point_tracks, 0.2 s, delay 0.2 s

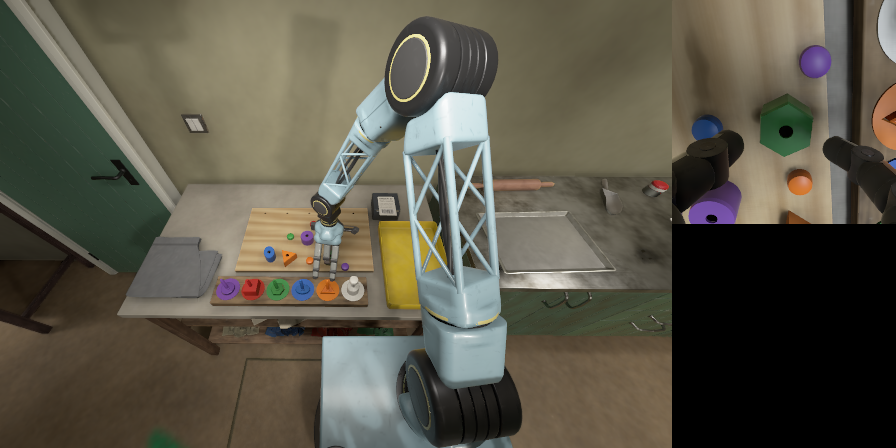R -22 100 983, 1 63 78, -17 77 -62, 64, tips 0 -45 176, 30 123 159, 0 43 178, -30 125 157. Base. Camera 924, 0 -62 -78
0: (328.5, 230.0, 0.889)
1: (331.2, 240.0, 1.009)
2: (327.3, 257.9, 0.957)
3: (0.000, -0.045, 0.176)
4: (0.030, 0.123, 0.159)
5: (0.000, 0.043, 0.178)
6: (-0.030, 0.125, 0.157)
base: (0.000, 0.000, 0.000)

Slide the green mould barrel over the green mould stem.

0: (328.3, 231.3, 0.894)
1: (331.1, 241.0, 1.013)
2: (327.1, 258.7, 0.962)
4: (0.030, 0.125, 0.156)
5: (0.000, 0.042, 0.178)
